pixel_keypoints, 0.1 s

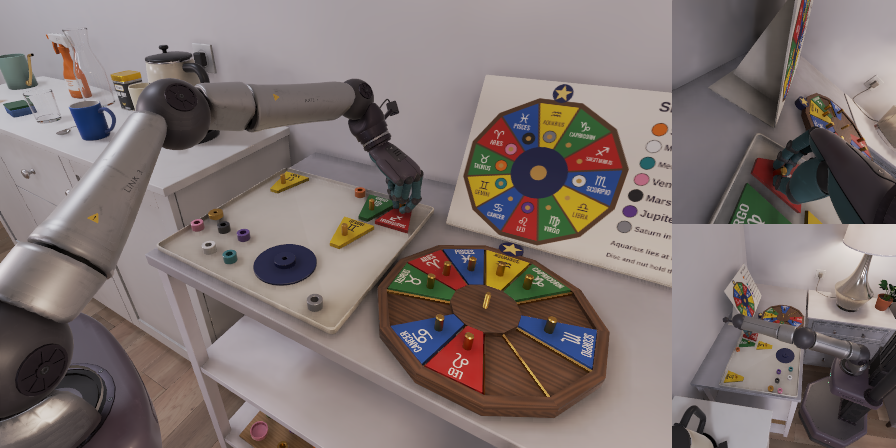R 139 -41 835, 2 84 55, 78 33 -54, 4, tips 15 37 124, 24 56 126, 6 55 125, -10 40 61, -22 40 55. Base. Camera 462, -3 -84 -55

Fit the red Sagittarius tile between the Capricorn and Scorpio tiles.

R572368469564449468571452472t500504499i499497498m500499500r499501499l500500500 B500500500
